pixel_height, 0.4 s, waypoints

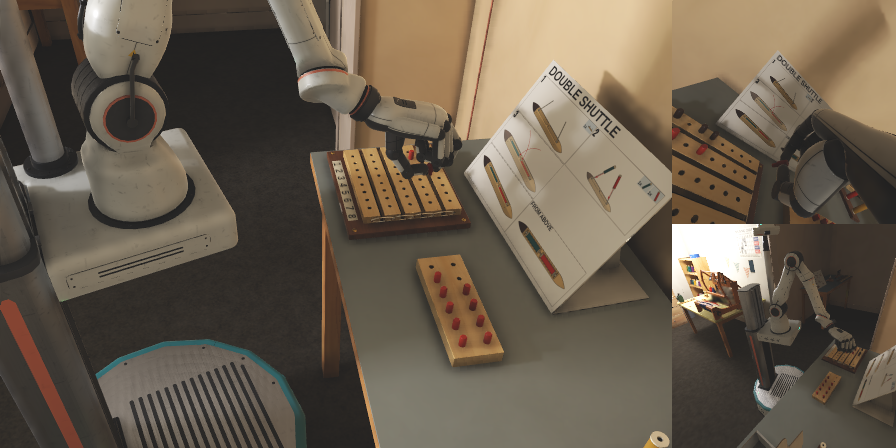R 197 709 967, 33 94 -12, 94 -33 6, 0, tips 24 51 154, 27 78 156, 9 64 89, -15 61 79, -31 60 72. Camera 834, 1 66 76, 100 -2 0

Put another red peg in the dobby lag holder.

R420164096473492517500t503511496i502489494m500500500r500500500l501500500
